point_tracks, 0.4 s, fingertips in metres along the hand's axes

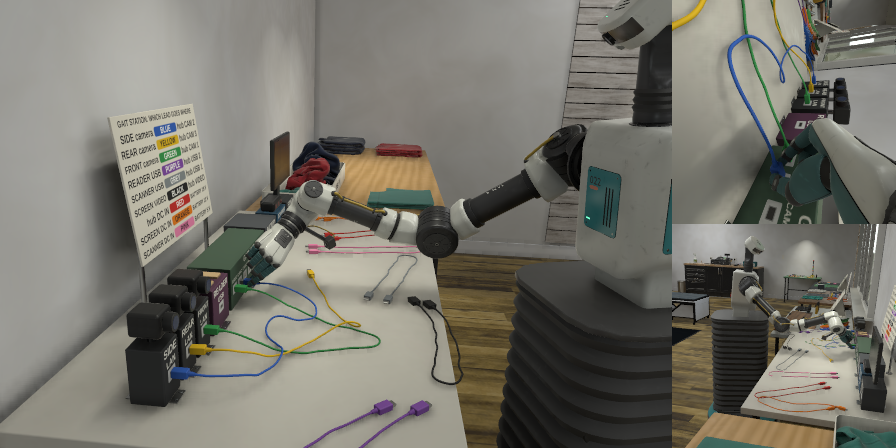R -194 130 1216, -69 70 21, -1 28 -96, 3, tips 17 33 124, 16 57 126, 7 45 63, -10 43 56, -22 42 51. Base. Camera 1325, 2 -96 -28
0: (285.9, 243.3, 1.190)
1: (252.3, 277.0, 1.227)
2: (250.6, 280.8, 1.204)
3 thumb: (0.017, 0.033, 0.124)
4 index: (0.016, 0.057, 0.126)
5 middle: (0.007, 0.045, 0.063)
6 ring: (-0.010, 0.043, 0.056)
7 little: (-0.022, 0.042, 0.051)
base: (0.000, 0.000, 0.000)

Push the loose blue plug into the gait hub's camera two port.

0: (285.1, 243.3, 1.190)
1: (251.4, 277.2, 1.225)
2: (249.9, 280.5, 1.206)
3 thumb: (0.017, 0.058, 0.114)
4 index: (0.021, 0.032, 0.114)
6 ring: (-0.010, 0.043, 0.055)
